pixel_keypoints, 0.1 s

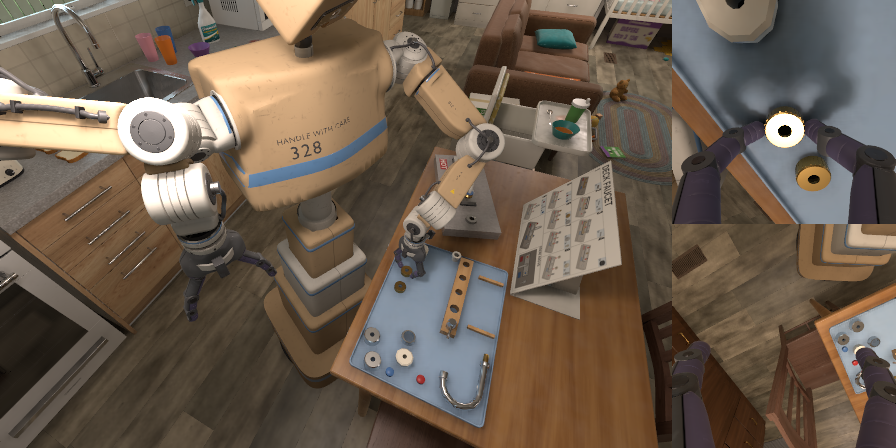R -179 117 564, 2 65 76, 82 -44 36, 126, tips 0 -74 146, 0 74 147. L 228 146 1040, 3 65 76, 62 58 -52, 34, tips 0 26 146, 0 -24 147. Base. Camera 1663, -2 -65 -76

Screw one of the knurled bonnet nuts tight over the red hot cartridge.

R376538500357632500435568500t500500500i500500500 L575533500573571504565560496t500492497i500514495 B500500500
